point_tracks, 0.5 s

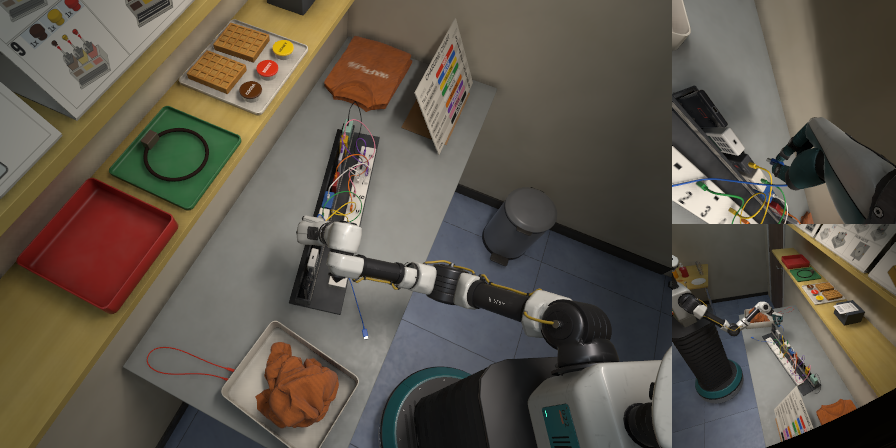R -59 32 1241, 12 -4 99, -99 -6 12, 0, tips 17 36 125, 17 52 126, 6 45 63, -10 43 56, -22 42 51. Base. Camera 1352, 2 -45 -89
0: (306.9, 237.0, 1.122)
1: (318.0, 234.2, 1.240)
2: (311.2, 233.8, 1.242)
3: (0.017, 0.036, 0.125)
4: (0.017, 0.052, 0.126)
5: (0.006, 0.045, 0.063)
6: (-0.010, 0.043, 0.056)
7: (-0.022, 0.042, 0.051)
base: (0.000, 0.000, 0.000)

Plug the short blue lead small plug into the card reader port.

0: (304.3, 268.6, 1.162)
1: (314.8, 248.2, 1.269)
2: (308.2, 247.2, 1.270)
3: (0.019, 0.050, 0.120)
4: (0.019, 0.038, 0.121)
6: (-0.010, 0.044, 0.055)
7: (-0.021, 0.042, 0.051)
